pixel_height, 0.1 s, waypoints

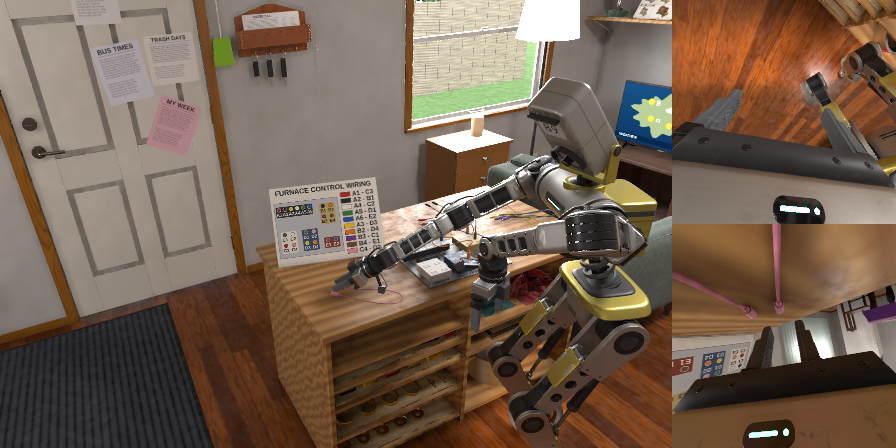R -42 945 1407, -80 58 18, -21 0 -98, 31. L 357 820 1048, 0 100 0, 71 0 71, 110. Base. Camera 990, -2 45 89, 100 5 0

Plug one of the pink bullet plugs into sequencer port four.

R336290018500490500499 L487315170500499500500 B500500500
